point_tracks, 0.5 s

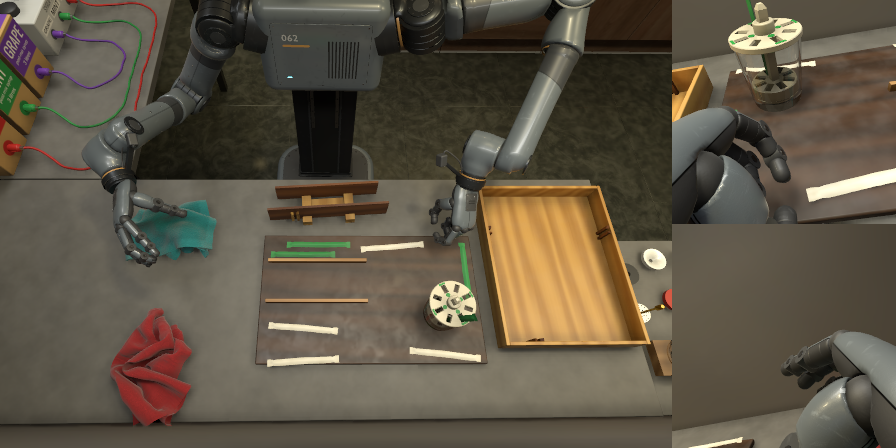R -347 18 817, 80 53 29, -23 71 -67, 96, tips 17 -13 122, 29 106 124, 6 107 125, -18 107 121. L 240 13 974, -46 41 79, -24 -91 33, 9, tips 17 -29 108, 26 -64 109, 6 -44 75, -13 -40 66. Base. Camera 945, 2 -41 -91
0: (109.6, 199.7, 0.782)
1: (179.6, 212.4, 0.856)
2: (150.4, 253.2, 0.778)
3: (0.017, -0.013, 0.122)
4: (0.029, 0.106, 0.124)
5: (0.006, 0.107, 0.125)
6: (-0.018, 0.107, 0.121)
10: (468.8, 207.0, 0.879)
11: (431.4, 223.1, 0.978)
12: (435.3, 233.9, 0.969)
13: (0.017, -0.029, 0.108)
14: (0.026, -0.064, 0.109)
15: (0.006, -0.044, 0.075)
16: (-0.013, -0.040, 0.066)
base: (0.000, 0.000, 0.000)

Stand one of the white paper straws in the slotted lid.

10: (462.8, 211.4, 0.884)
11: (426.2, 226.8, 0.984)
12: (430.0, 237.7, 0.974)
13: (0.017, -0.028, 0.108)
15: (0.006, -0.044, 0.074)
